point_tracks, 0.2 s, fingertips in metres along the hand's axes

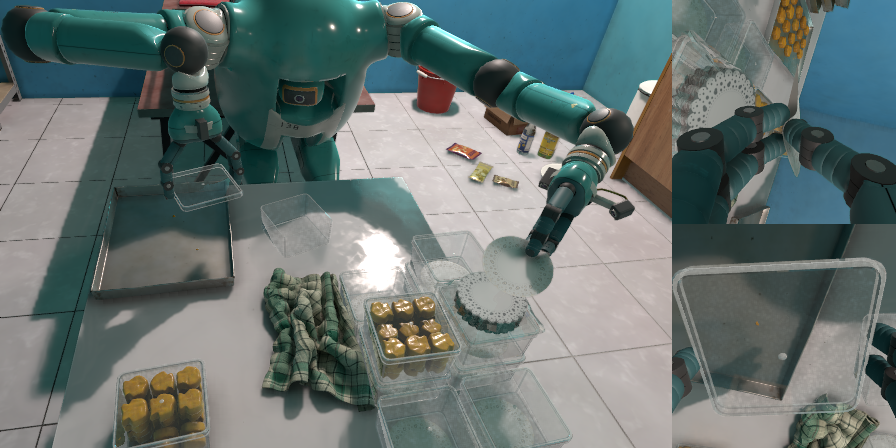R -243 -76 898, -2 84 55, 84 -28 46, 108, tips 0 -64 146, 12 61 147, -12 61 147. L 270 34 667, -59 74 -32, -20 -52 -83, 0, tips 0 8 147, 12 -5 148, -12 -4 148. Camera 642, 7 -78 -62
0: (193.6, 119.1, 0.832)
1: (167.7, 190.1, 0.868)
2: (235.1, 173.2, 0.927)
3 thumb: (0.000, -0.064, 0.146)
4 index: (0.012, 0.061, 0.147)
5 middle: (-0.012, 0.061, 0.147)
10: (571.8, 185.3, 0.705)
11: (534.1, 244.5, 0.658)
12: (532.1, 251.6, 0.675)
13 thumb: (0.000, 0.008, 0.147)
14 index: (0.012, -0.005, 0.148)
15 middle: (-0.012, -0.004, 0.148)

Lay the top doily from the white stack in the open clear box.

0: (193.3, 119.1, 0.832)
1: (171.7, 189.0, 0.871)
2: (231.1, 174.2, 0.923)
3 thumb: (0.000, -0.044, 0.148)
4 index: (0.012, 0.047, 0.149)
5 middle: (-0.012, 0.047, 0.149)
10: (564.1, 180.6, 0.708)
11: (526.1, 240.5, 0.663)
12: (524.6, 247.4, 0.680)
13 thumb: (0.000, 0.003, 0.145)
14 index: (0.012, -0.001, 0.147)
15 middle: (-0.012, 0.001, 0.146)
